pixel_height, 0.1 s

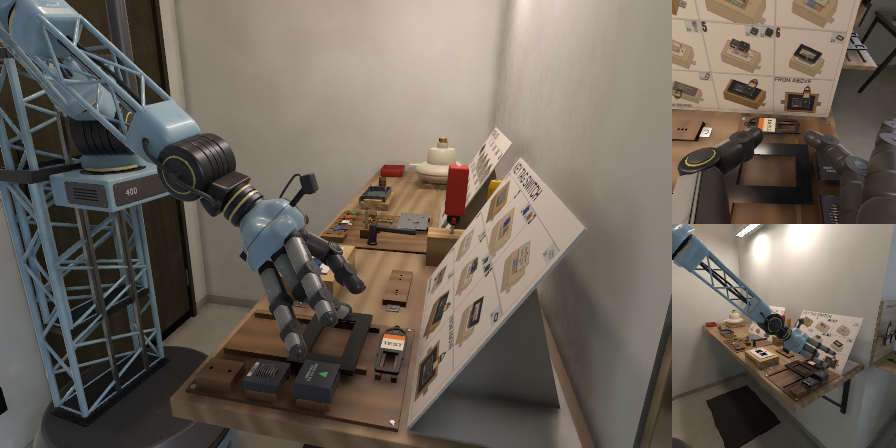R 10 279 548, 75 62 -21, -26 -2 -97, 54, tips 0 -40 176, 30 123 159, 0 37 178, -30 124 158. Base. Camera 384, 0 30 95, 100 1 0

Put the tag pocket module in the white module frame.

R326316093500500499499t500500500i500503498m500500500r500502499 B500500500
